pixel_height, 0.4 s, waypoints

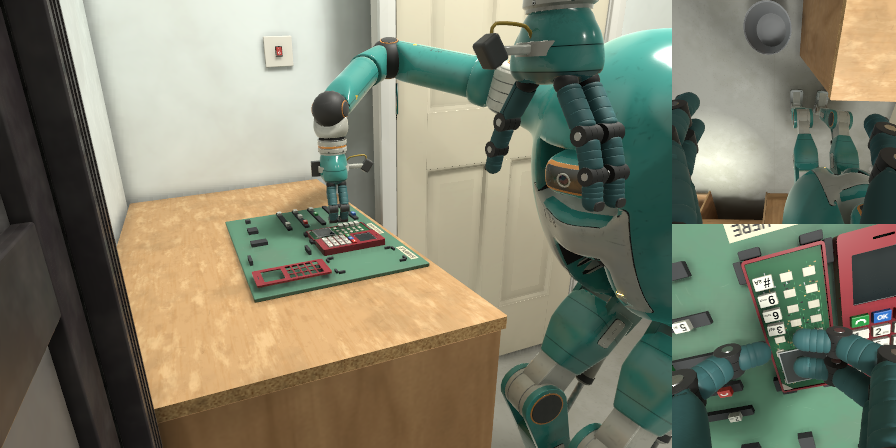R -16 317 918, 0 100 -1, 16 -1 -99, 16, tips 0 -18 134, 12 14 131, -12 14 130. L 198 112 434, 0 100 0, -31 0 95, 126, tips 0 75 145, 12 -74 147, -12 -74 147. Base. Camera 354, -2 33 94, 100 5 0

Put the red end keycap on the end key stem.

R309211046495494499498t500503496i500500501m500499500 L540173243 B500500500
